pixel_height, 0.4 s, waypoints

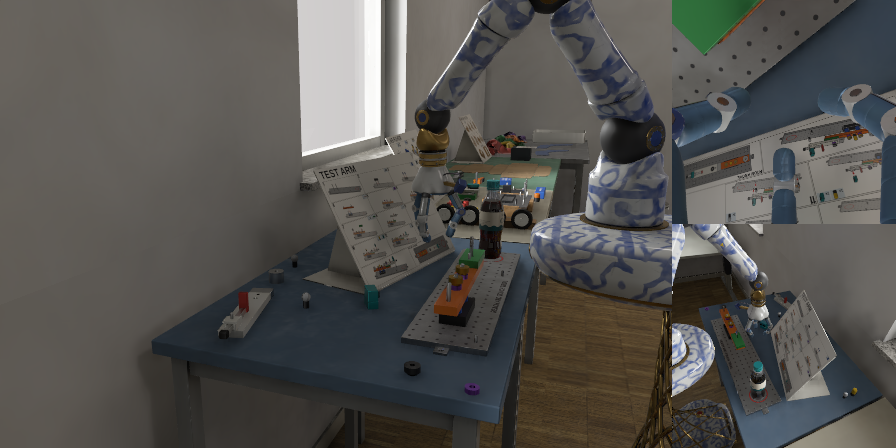R 210 313 1207, 4 100 2, -100 4 3, 54, tips 0 -34 146, 30 18 146, -30 18 146. Base. Camera 445, 0 24 97, 100 2 0

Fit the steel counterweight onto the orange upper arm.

R414233123500478500485t500505499i496497499m505497499 B500500500
